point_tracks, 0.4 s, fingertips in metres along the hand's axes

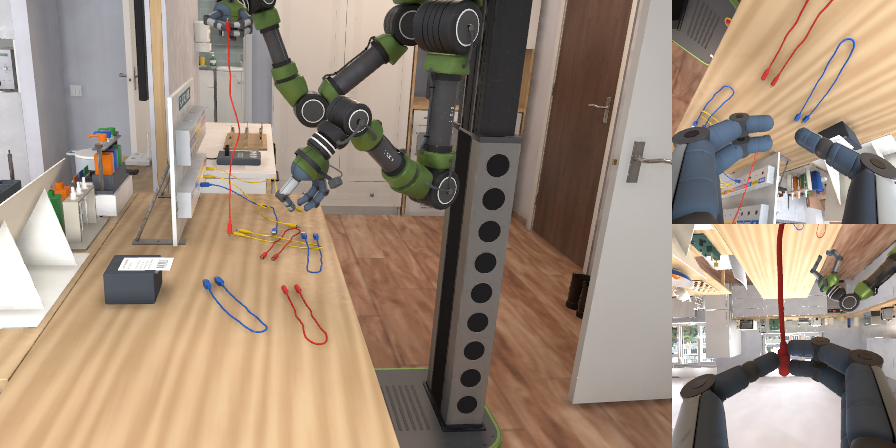R -273 -491 1551, 6 67 -74, 99 6 14, 6, tips 0 -12 129, 12 11 130, -12 11 130. L -86 -33 1352, -29 81 52, -69 20 -69, 20, tips 0 19 130, 12 -18 131, -12 -18 130. Base. Camera 1429, 5 -95 -31
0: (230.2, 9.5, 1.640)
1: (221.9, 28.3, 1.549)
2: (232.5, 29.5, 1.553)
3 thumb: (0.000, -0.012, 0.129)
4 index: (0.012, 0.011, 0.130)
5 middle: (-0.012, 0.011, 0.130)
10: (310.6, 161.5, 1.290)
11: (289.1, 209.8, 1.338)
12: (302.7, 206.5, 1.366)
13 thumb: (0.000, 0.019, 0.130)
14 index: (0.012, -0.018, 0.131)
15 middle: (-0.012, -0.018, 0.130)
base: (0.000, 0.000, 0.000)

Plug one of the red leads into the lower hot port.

0: (230.8, 11.0, 1.641)
1: (223.2, 30.3, 1.551)
2: (231.2, 31.2, 1.554)
3 thumb: (0.000, -0.007, 0.126)
4 index: (0.012, 0.006, 0.127)
5 middle: (-0.012, 0.007, 0.128)
10: (310.6, 161.5, 1.290)
11: (289.0, 209.8, 1.338)
12: (302.8, 206.4, 1.366)
13 thumb: (0.000, 0.020, 0.130)
14 index: (0.012, -0.018, 0.130)
